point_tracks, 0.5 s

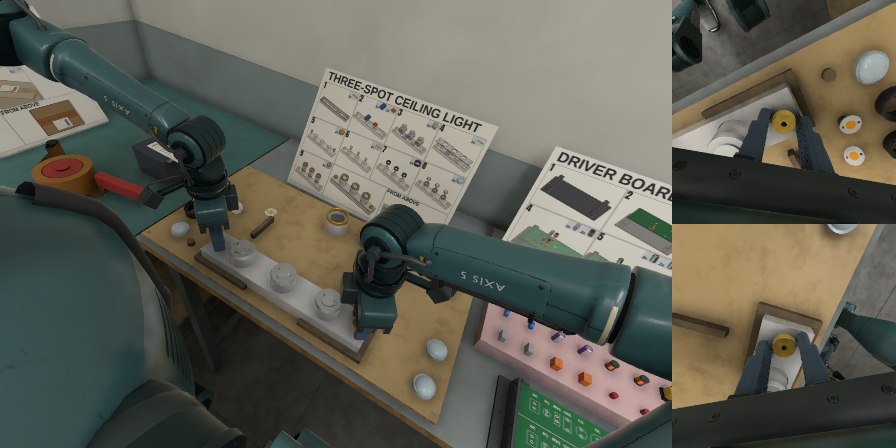R 40 162 508, -13 71 69, 1 70 -71, 31. L -229 26 597, -13 70 70, -36 -69 63, 31. Base. Camera 512, 13 -71 -70
0: (375.5, 278.6, 0.425)
1: (358.5, 307.2, 0.526)
2: (360.4, 335.7, 0.490)
10: (206.7, 188.1, 0.513)
11: (215.1, 227.4, 0.613)
12: (218.3, 246.3, 0.581)
base: (0.000, 0.000, 0.000)

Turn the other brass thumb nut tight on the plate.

0: (375.5, 278.9, 0.425)
1: (346.2, 313.2, 0.515)
2: (373.2, 329.2, 0.501)
10: (207.1, 187.9, 0.513)
11: (204.0, 233.7, 0.597)
12: (229.4, 239.2, 0.596)
